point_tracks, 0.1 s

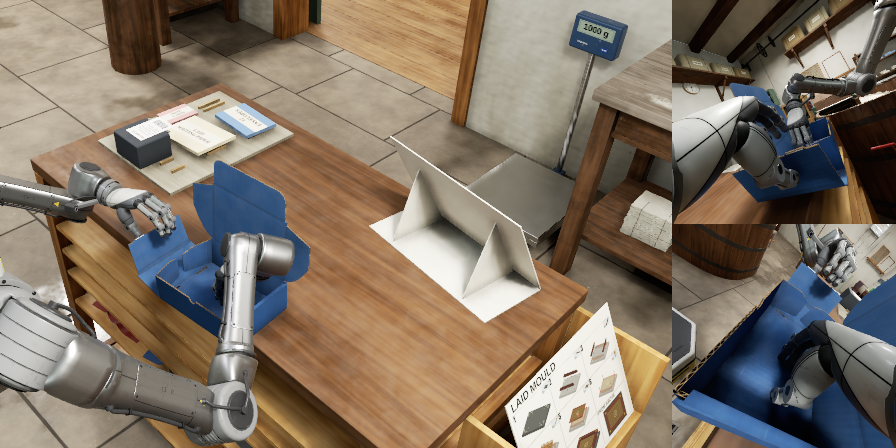R -229 183 1627, -4 78 63, -76 -43 48, 43, tips 14 21 134, 25 80 135, 7 81 135, -12 81 131. L -419 31 1668, 54 84 9, -69 39 61, 63, tips 12 -11 134, 26 -91 134, 7 -89 136, -11 -90 132. Base. Camera 1189, 5 -78 -63
0: (230.8, 264.6, 1.552)
1: (243.4, 310.9, 1.612)
2: (223.8, 297.3, 1.642)
3: (0.014, 0.021, 0.134)
4: (0.025, 0.080, 0.135)
5: (0.007, 0.081, 0.135)
6: (-0.012, 0.081, 0.131)
10: (124.0, 192.8, 1.657)
11: (144.0, 243.0, 1.693)
12: (163.3, 229.5, 1.642)
13: (0.012, -0.011, 0.134)
14: (0.026, -0.091, 0.134)
15: (0.007, -0.089, 0.136)
16: (-0.011, -0.090, 0.132)
base: (0.000, 0.000, 0.000)

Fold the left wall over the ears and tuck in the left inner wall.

0: (231.2, 270.0, 1.561)
1: (243.0, 315.7, 1.621)
2: (224.3, 302.7, 1.650)
3: (0.015, 0.026, 0.134)
4: (0.026, 0.087, 0.136)
5: (0.007, 0.080, 0.136)
6: (-0.012, 0.080, 0.131)
10: (139.2, 191.0, 1.652)
11: (160.2, 239.7, 1.698)
12: (175.6, 230.8, 1.634)
13: (0.012, -0.010, 0.134)
14: (0.025, -0.092, 0.136)
15: (0.007, -0.092, 0.136)
16: (-0.011, -0.092, 0.132)
